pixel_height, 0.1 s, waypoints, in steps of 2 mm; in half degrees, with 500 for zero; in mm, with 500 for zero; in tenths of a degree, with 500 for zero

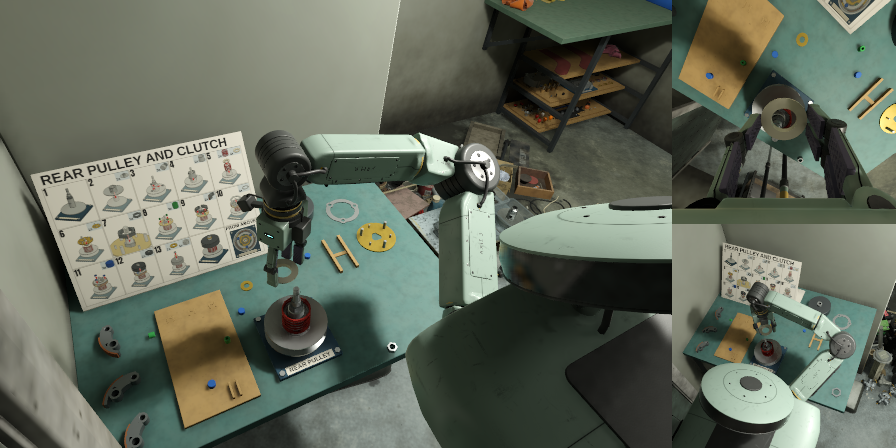R -53 654 535, -1 100 0, 45 1 89, 57. Base. Camera 1699, 5 71 71, 100 -7 0

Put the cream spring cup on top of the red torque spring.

R296284512499502499495 B500500500
